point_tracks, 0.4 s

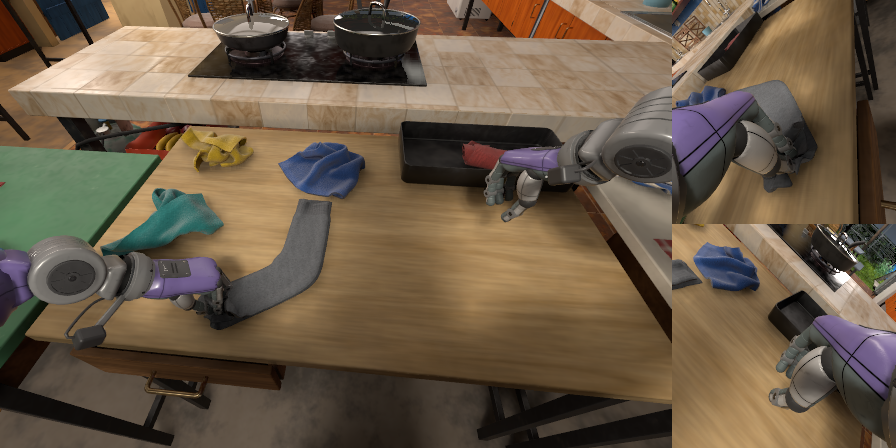R 277 -30 496, 0 66 75, -20 -73 65, 22, tips 15 28 124, 21 65 125, 4 65 125, -13 66 122. L -214 146 521, 4 64 77, -88 39 -28, 0, tips 14 -36 126, 23 -49 125, 4 -51 126, -13 -47 122. Base. Head 0 49. Camera 1305, 0 -66 -75
0: (536.4, 143.4, 0.406)
1: (507.5, 214.1, 0.482)
2: (493.3, 196.7, 0.509)
3: (0.015, 0.028, 0.124)
4: (0.021, 0.065, 0.125)
5: (0.004, 0.065, 0.125)
6: (-0.013, 0.066, 0.122)
10: (184.3, 270.6, 0.428)
11: (208.3, 308.3, 0.518)
12: (219.5, 303.0, 0.523)
13: (0.014, -0.036, 0.126)
14: (0.023, -0.049, 0.125)
15: (0.004, -0.051, 0.126)
16: (-0.013, -0.047, 0.122)
base: (0.000, 0.000, 0.000)
head: (0.001, 0.850)

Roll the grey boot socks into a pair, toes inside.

0: (536.2, 143.4, 0.406)
1: (507.4, 214.2, 0.482)
2: (493.1, 196.5, 0.510)
4: (0.021, 0.066, 0.125)
5: (0.004, 0.066, 0.125)
10: (188.3, 262.5, 0.422)
11: (203.1, 305.8, 0.506)
12: (215.0, 301.1, 0.513)
13: (0.017, -0.057, 0.119)
14: (0.020, -0.039, 0.121)
15: (0.004, -0.045, 0.123)
head: (0.002, 0.849)
